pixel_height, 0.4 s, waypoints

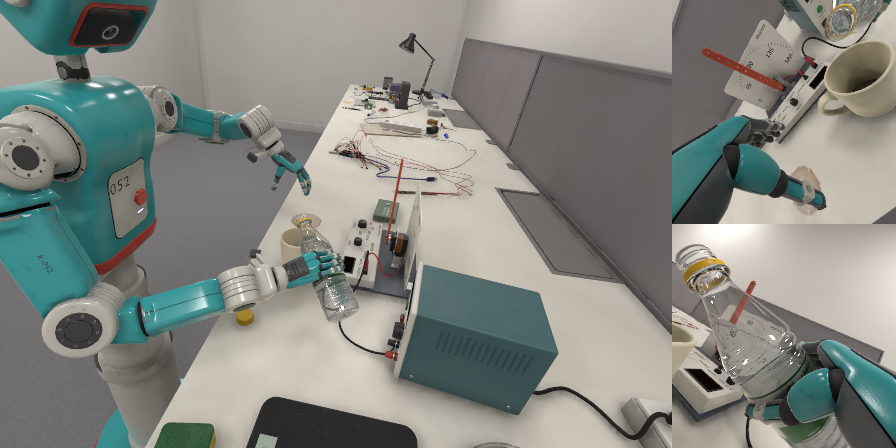R 12 395 498, 60 56 58, 67 -74 3, 53, tips 13 0 82, 13 63 83, 2 62 83, -8 63 81, -19 69 67. L -77 348 715, 0 100 0, -99 0 12, 63, tips 10 8 81, 14 -69 82, 3 -70 83, -8 -70 80, -19 -69 68. Camera 493, 4 52 86, 100 -8 0

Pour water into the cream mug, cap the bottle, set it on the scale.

R325265102486500492485t501546487i500474498m501484497r501495500l500500500 L289189146500500500500
